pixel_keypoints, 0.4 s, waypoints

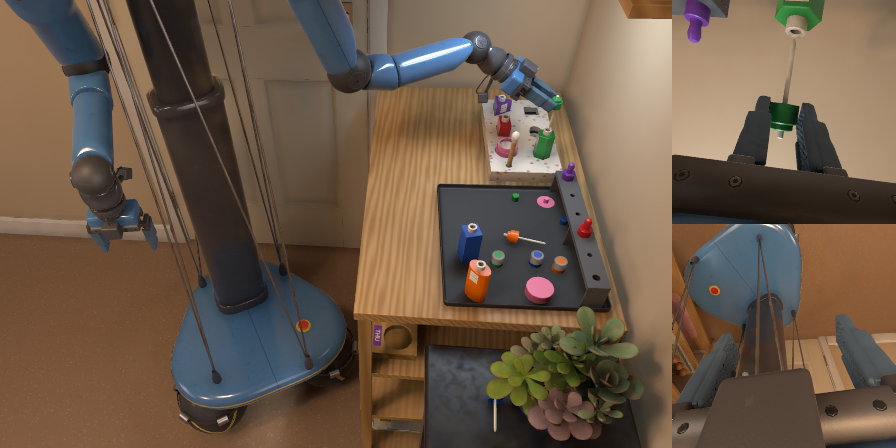R -448 41 1235, 1 59 81, -100 5 -3, 94. L 513 -294 1362, 83 54 12, 35 -69 63, 27. Base. Camera 1821, -5 -69 -72

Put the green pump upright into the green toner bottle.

R276477500 L669292518709328517706342520 B500500500
